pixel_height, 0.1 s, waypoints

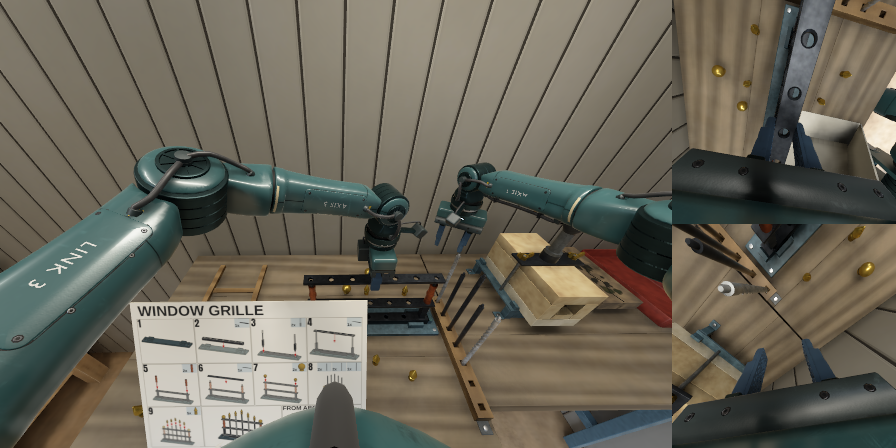R 324 434 479, 0 100 1, -88 0 48, 49. L 90 423 342, -1 100 0, 1 0 -100, 25. Base. Camera 615, 0 60 80, 100 0 0

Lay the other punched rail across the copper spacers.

R448243180500499500500 L372284171500501500489 B500500500
